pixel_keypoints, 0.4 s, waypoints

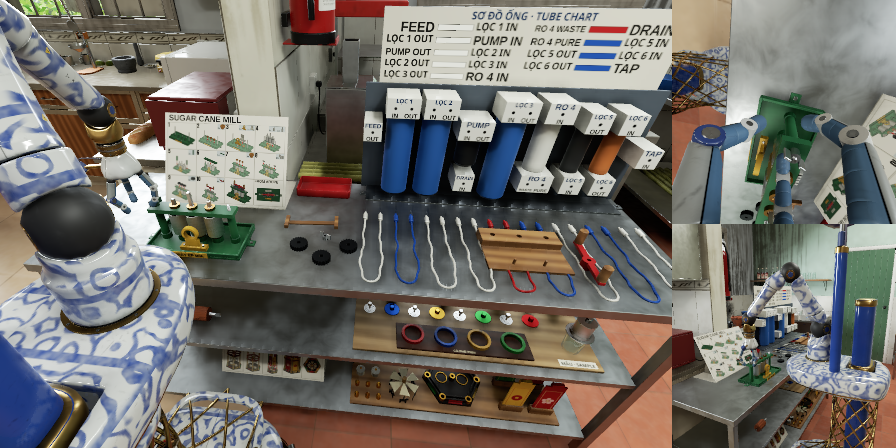R -543 -58 933, 1 80 60, 36 -56 74, 52, tips 0 -31 147, 27 15 147, -35 19 148. Base. Camera 649, 0 -80 -59

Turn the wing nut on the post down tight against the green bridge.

R284401522291469524309452516t500499500i500500500m511491497 B500500500
